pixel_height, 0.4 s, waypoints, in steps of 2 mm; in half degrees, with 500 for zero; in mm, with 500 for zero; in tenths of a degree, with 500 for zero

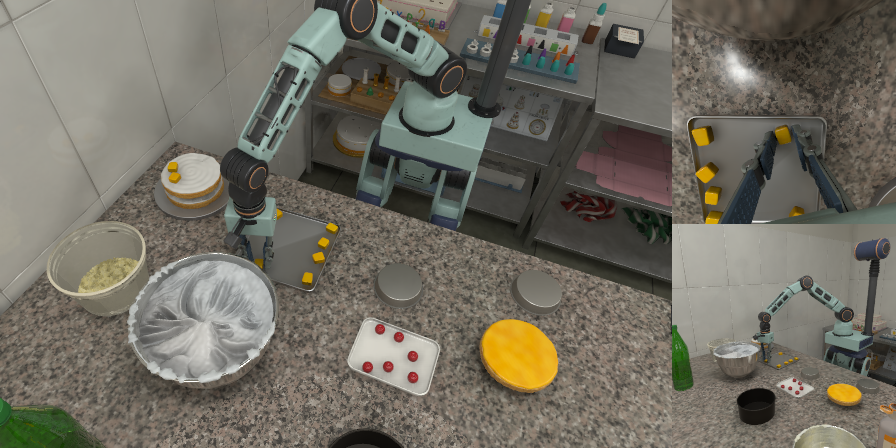R -149 886 646, 0 100 1, -100 0 7, 29. Base. Camera 1784, 3 76 65, 100 -3 0

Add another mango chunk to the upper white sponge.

R257257451500500500489 B500500500
